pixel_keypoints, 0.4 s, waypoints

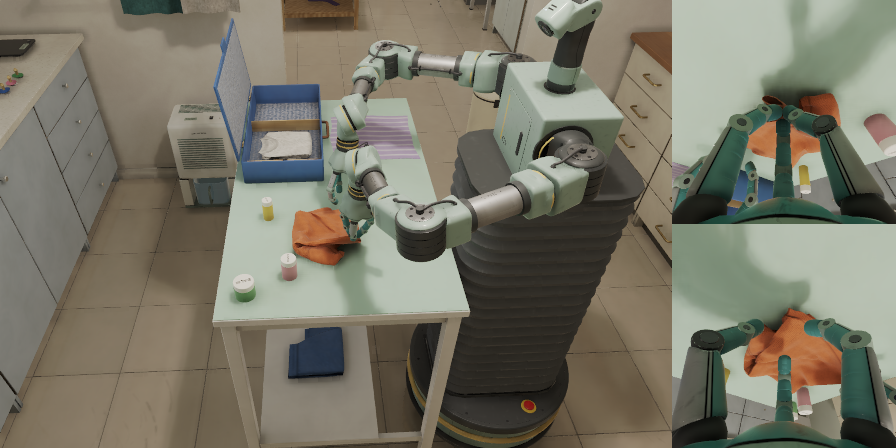R 21 -82 1526, -6 82 57, 31 56 -77, 52, tips 0 -35 147, 29 18 147, -29 18 147. L 48 26 1403, -7 68 73, -22 70 -67, 2, tips 0 7 148, 8 -6 148, -9 -6 148. Base. Camera 1855, -1 -75 -66

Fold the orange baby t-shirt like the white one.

R511405500504449502513472497i501501500m499500499 L522465501516517503517511499t500487493i486509491m514509492 B500500500
